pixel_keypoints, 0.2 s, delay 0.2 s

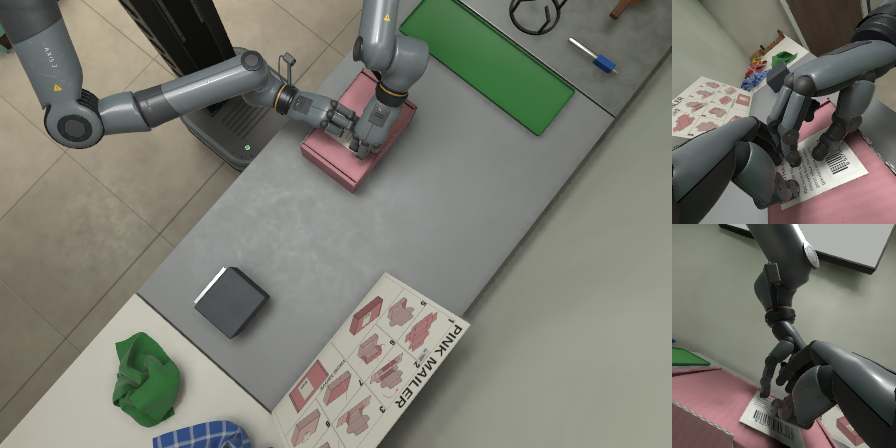R 31 -225 935, 74 31 60, 53 30 -79, 18, tips 17 30 123, 25 65 124, 6 64 124, -13 40 66. L 67 -195 947, 0 14 99, 46 -88 13, 31, tips 17 -23 124, 26 -71 124, 6 -71 124, -13 -40 67. Base. Camera 1011, 1 -13 -99

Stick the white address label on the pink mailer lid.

R472314506507350508518354503t500497501i500501500m500502501r500500501 L532341505534356505523388504t498501500i500500500m500499500r500500500 B500500500
